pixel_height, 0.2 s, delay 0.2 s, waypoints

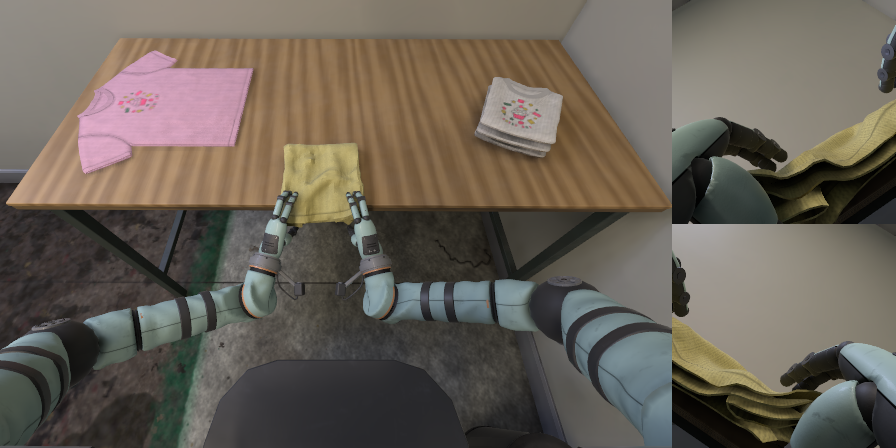R 33 562 366, -30 37 88, 1 -92 39, 76, tips 13 -5 104, 18 83 105, 3 84 105. L -93 562 368, 32 37 87, -1 92 -39, 76, tips 13 5 104, 18 -84 105, 3 -84 105. Base. Head 0 52. Camera 558, 0 86 52, 100 0 0

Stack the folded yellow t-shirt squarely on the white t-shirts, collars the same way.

R350209000500500500493t500506501i500496501m500498501 L293208000500500500497t500498500i500502500m500502500 B500500500 E499500
